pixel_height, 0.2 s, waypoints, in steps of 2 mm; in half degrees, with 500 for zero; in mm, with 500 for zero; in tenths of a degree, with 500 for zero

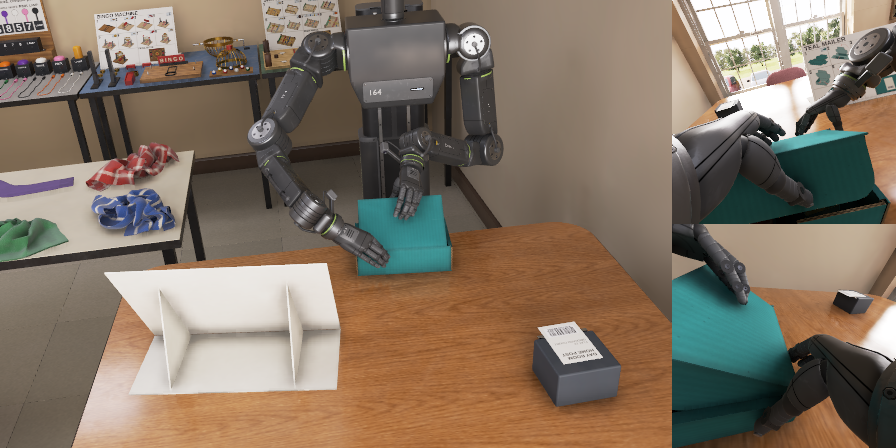R 15 859 1447, 28 86 43, 84 0 -54, 81, tips 12 -10 103, 16 89 104, 3 90 105, -11 91 102, -23 85 87. L 86 790 1534, -46 84 -28, -19 22 96, 77, tips 13 7 104, 18 -82 106, 4 -83 105, -10 -83 102, -23 -80 90. Base. Camera 1666, -4 47 88, 100 8 0

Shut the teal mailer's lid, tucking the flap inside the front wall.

R368251403500500500500t500500501i502501499m500500500r500500500l499503498 L393216430497500500486t498495501i500500500m500500500r500500500l499498499 B500500500
